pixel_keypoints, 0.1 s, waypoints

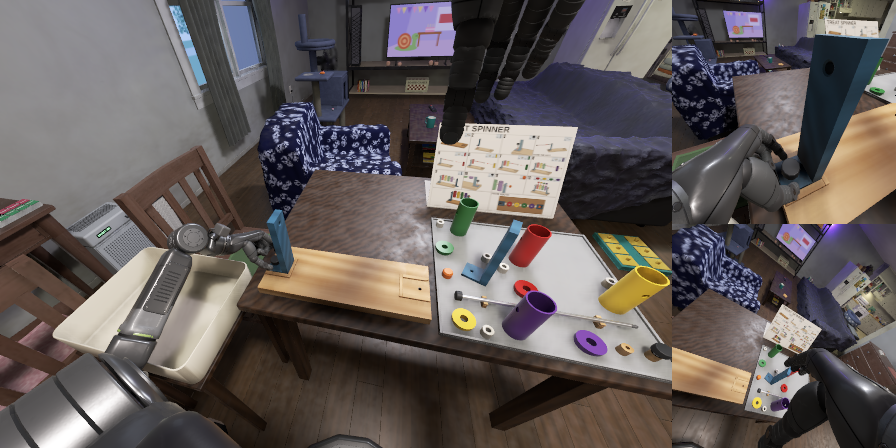R 111 -104 208, 5 75 66, 48 -60 64, 96, tips 15 -12 123, 21 106 124, 4 106 125, -13 107 122, -28 104 102. L -180 102 691, 60 70 38, -31 64 -70, 21, tips 16 -21 125, 16 -72 125, 6 -43 73, -10 -39 62, -22 -40 56. Base. Head 29 37. Camera 580, -4 -75 -66

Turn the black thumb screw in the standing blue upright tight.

R694074504615354500634296501 L406509499434559504439546495t499500500i500501500m500499502r500499503l501501502 B500500500 E496500
